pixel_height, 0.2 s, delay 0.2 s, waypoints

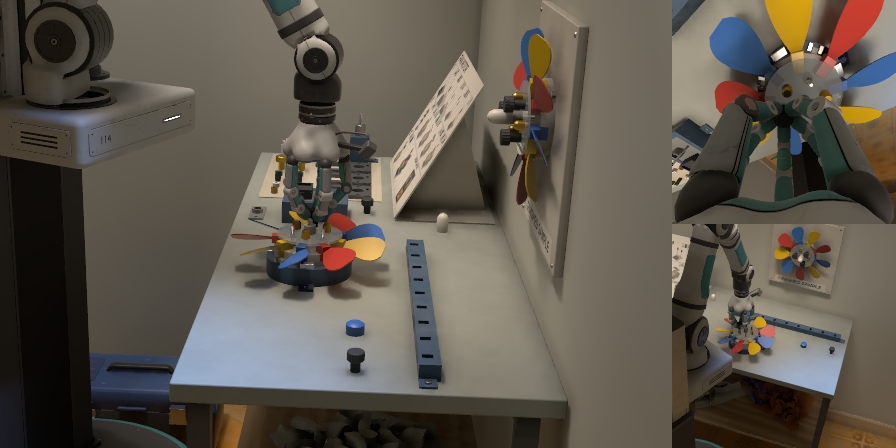R -19 516 1658, -1 100 0, -100 -1 -5, 17, tips 0 -17 146, 16 -6 146, 10 13 146, -9 13 146, -16 -5 147. Camera 614, 1 31 95, 100 -3 0

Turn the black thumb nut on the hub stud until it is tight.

R313207102500467499502t500499500i501499500m501500500r500501500l499500500
